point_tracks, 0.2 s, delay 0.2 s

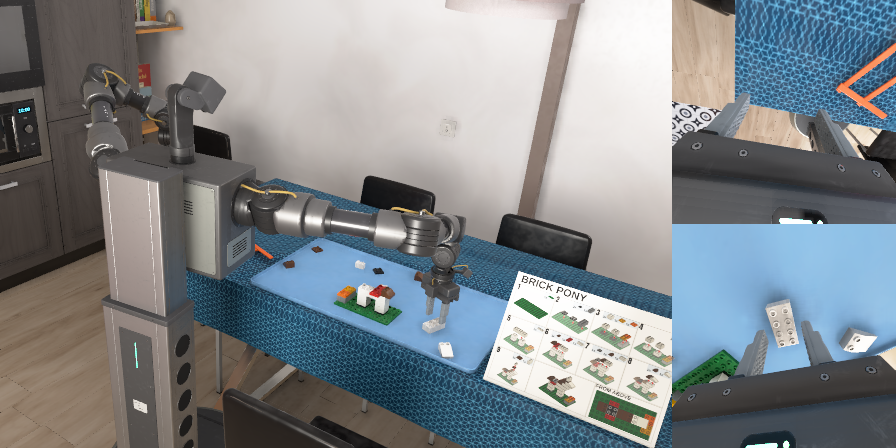R 296 270 1821, -7 91 41, 57 37 -73, 44. L -581 -116 2201, -7 91 41, 83 28 -48, 85. Base. Camera 1025, 7 -91 -41
0: (440.5, 278.8, 1.772)
1: (427.5, 309.0, 1.845)
2: (442.6, 319.5, 1.798)
10: (170.9, 158.6, 2.152)
11: (182.8, 194.3, 2.176)
12: (162.0, 186.9, 2.226)
base: (0.000, 0.000, 0.000)

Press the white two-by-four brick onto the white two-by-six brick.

0: (439.3, 282.6, 1.777)
1: (426.3, 312.6, 1.850)
2: (441.4, 323.1, 1.803)
10: (171.0, 158.6, 2.151)
11: (182.8, 194.3, 2.176)
12: (162.1, 186.9, 2.226)
